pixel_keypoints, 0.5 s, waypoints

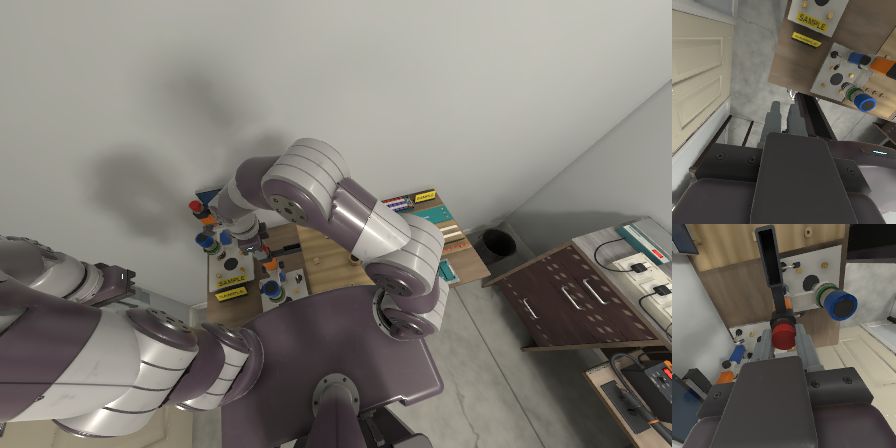R -225 77 669, 1 52 85, 28 82 -50, 32. L -436 170 493, 0 51 86, 91 -35 21, 13. Base. Camera 926, 0 -52 -85

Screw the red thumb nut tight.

R413512526426536510427544534 L250591500310608500294617500 B500500500
